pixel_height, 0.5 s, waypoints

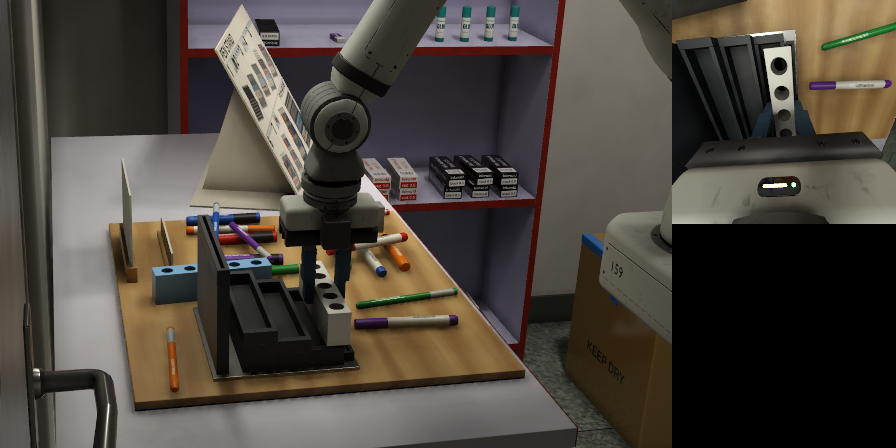R 10 554 1221, -2 100 6, 97 0 24, 27. Base. Camera 630, 2 36 93, 100 -4 0

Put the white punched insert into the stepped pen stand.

R323291074500500500515 B500500501
